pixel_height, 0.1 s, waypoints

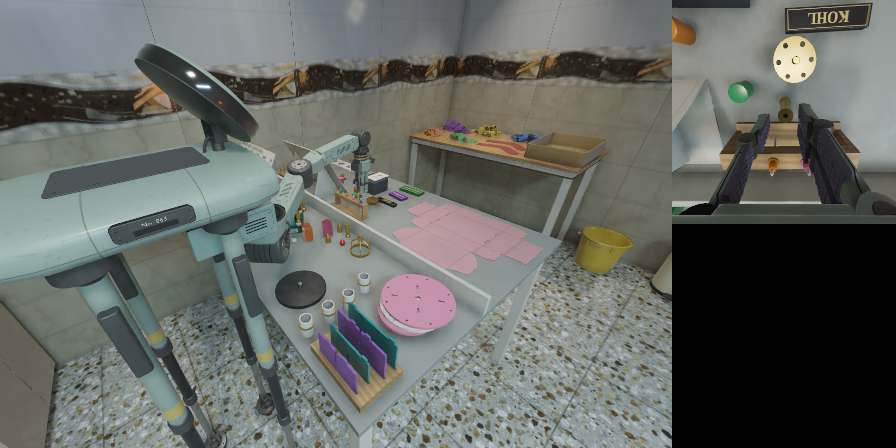R 99 558 1284, 0 100 0, 60 0 -80, 34. Base. Camera 663, -2 51 86, 100 4 0

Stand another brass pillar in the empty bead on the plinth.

R360197049 B500499500
